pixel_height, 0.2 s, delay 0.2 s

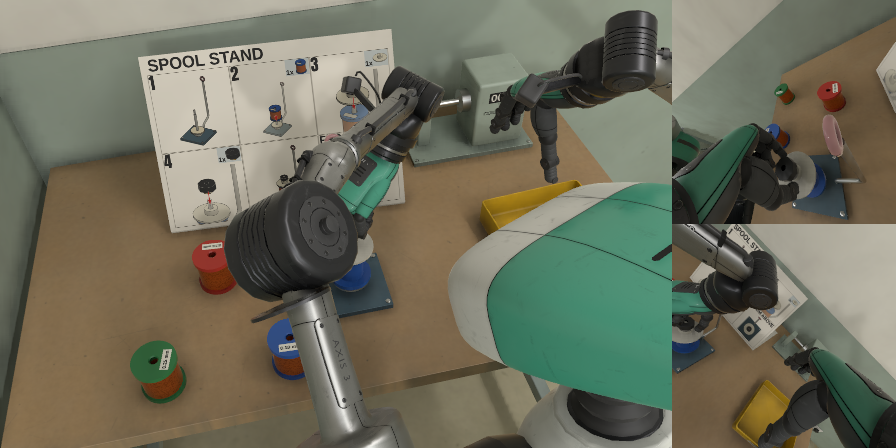R 226 545 656, 0 100 0, -40 0 92, 96, tips 15 -12 123, 21 106 124, 4 106 125, -13 107 122, -28 104 102. L -14 663 627, -1 100 0, 76 0 65, 23, tips 14 -21 124, 15 -73 125, 6 -44 74, -10 -40 66, -21 -39 59. Base. Camera 795, -3 72 69, 100 5 0

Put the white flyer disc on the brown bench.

R523147251500500500500 L347230132500558500501t500500500i500501500m500500500r500500500l500500500
